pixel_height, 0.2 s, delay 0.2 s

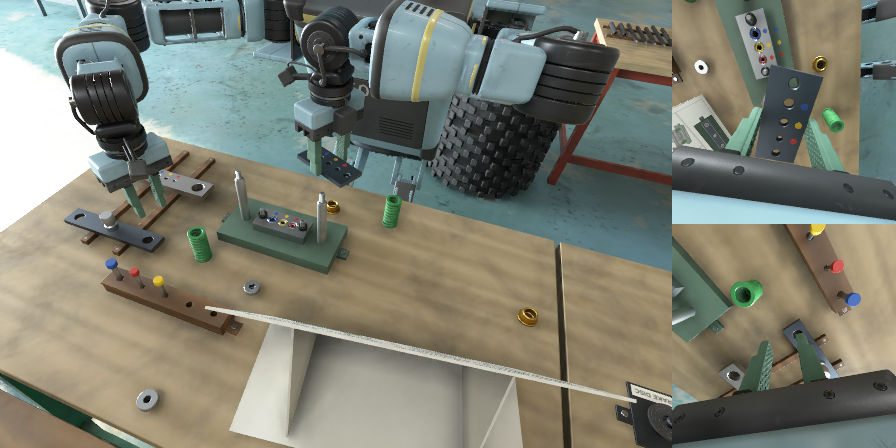R -322 485 521, 0 100 0, -68 0 -73, 30. L 2 409 566, 1 100 0, 73 0 68, 52. Base. Camera 617, 3 71 71, 100 -4 0

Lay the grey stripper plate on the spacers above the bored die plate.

R149204132500500500500 L281171177500451501490 B500500500
